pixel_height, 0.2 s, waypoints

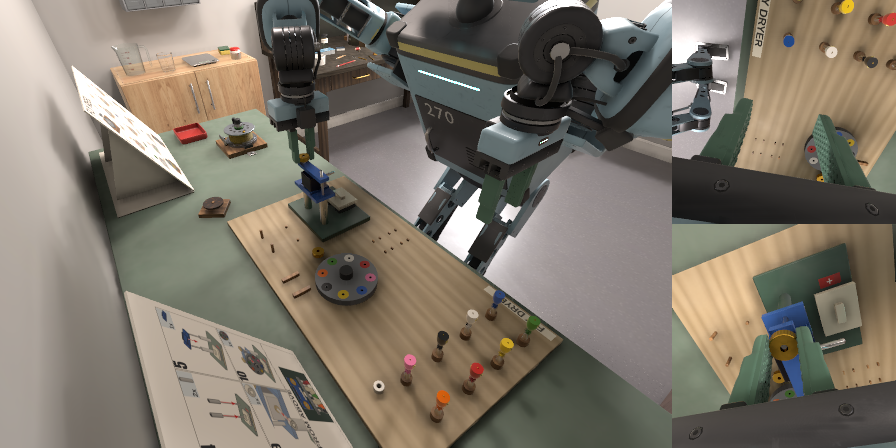R -82 356 662, -1 100 -1, 88 1 47, 23. L 222 296 388, 0 100 0, -83 0 -56, 54. Base. Camera 522, -2 64 77, 100 3 0

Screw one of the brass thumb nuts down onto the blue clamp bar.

R303154166500466500514 L499204227 B500500500
